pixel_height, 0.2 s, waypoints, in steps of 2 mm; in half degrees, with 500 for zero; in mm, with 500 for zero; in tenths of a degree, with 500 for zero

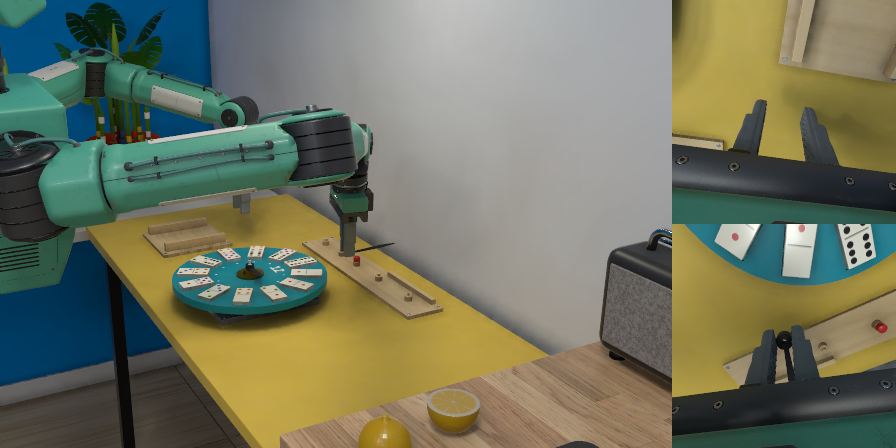R 22 594 1546, -1 100 6, -23 -6 97, 16. L -213 612 1857, -1 100 0, -46 0 89, 35. Base. Camera 1461, 0 33 94, 100 0 0

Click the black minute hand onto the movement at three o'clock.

R319243436496491505491 L260208425500500500500 B500500500
